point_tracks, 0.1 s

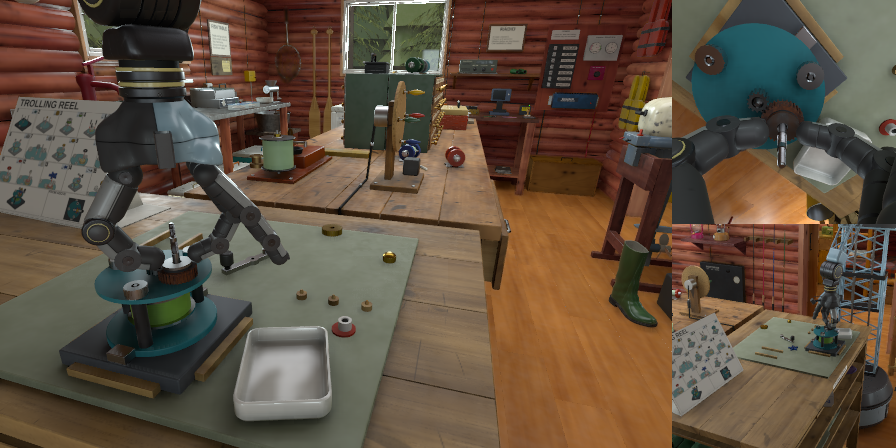R -178 42 454, -1 93 36, 90 -15 41, 23, tips 0 -25 158, 30 113 166, 0 21 160, -30 109 169. Camera 1223, 1 -93 -35
0: (161.9, 154.6, 0.411)
1: (156.5, 263.8, 0.445)
2: (197.1, 256.8, 0.463)
3: (0.000, -0.025, 0.158)
4: (0.030, 0.113, 0.166)
5: (0.000, 0.021, 0.160)
6: (-0.030, 0.109, 0.169)

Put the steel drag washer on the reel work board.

0: (161.2, 150.9, 0.409)
1: (163.1, 259.5, 0.447)
2: (189.7, 254.9, 0.458)
3: (0.000, -0.023, 0.156)
4: (0.030, 0.110, 0.168)
5: (0.000, 0.017, 0.158)
6: (-0.030, 0.106, 0.170)
